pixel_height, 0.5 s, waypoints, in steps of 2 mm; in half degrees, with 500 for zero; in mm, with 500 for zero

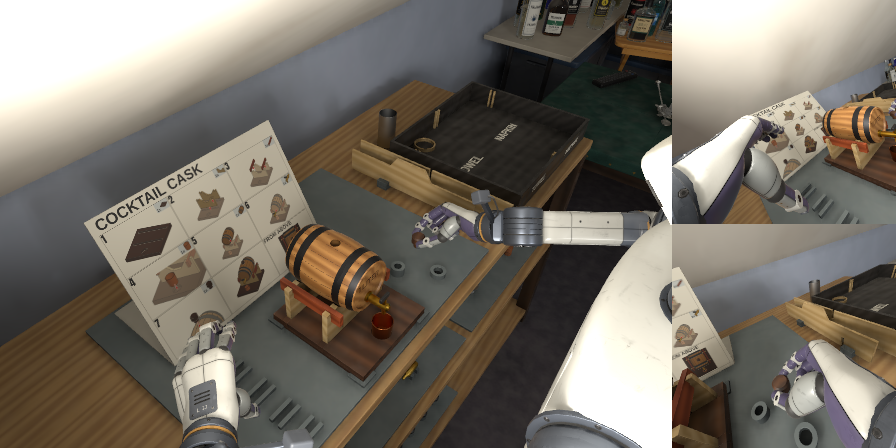R 176 755 812, -77 64 -5, -7 -1 100, 10, tips 15 29 124, 16 65 125, 7 44 64, -10 41 57, -22 41 52. L -133 621 405, 10 75 65, 35 59 -73, 96, tips 15 12 123, 21 -106 124, 4 -106 125, -12 -106 122, -28 -104 102. Camera 1653, 0 66 75, 100 0 0

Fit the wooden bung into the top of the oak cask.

R367217515501437500490t504534485i505466484m500501499r500502499l500501499 L238368516500500500499t500500500i500500500m500500500r500500500l500500501
